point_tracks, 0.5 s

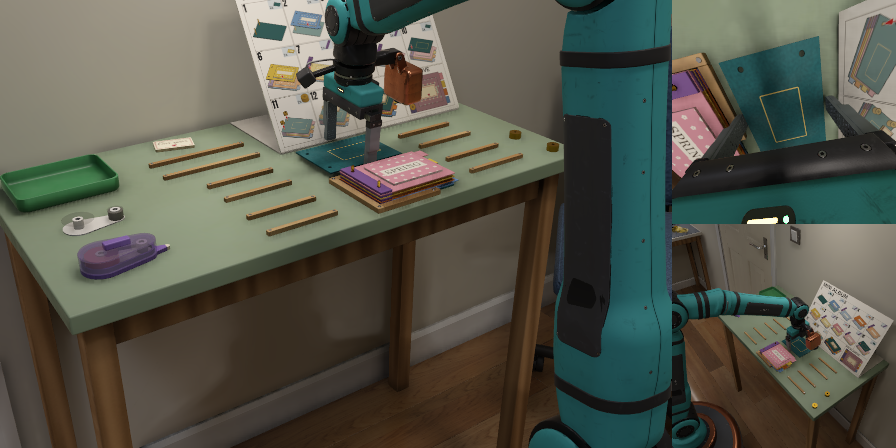R 24 -136 1380, -4 86 51, -56 -44 70, 110. Camera 1340, 0 -89 -46
0: (352.1, 78.7, 1.318)
1: (370.9, 158.9, 1.335)
2: (327.7, 130.8, 1.425)

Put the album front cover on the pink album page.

0: (351.2, 81.8, 1.323)
1: (369.9, 161.7, 1.339)
2: (326.9, 133.5, 1.430)
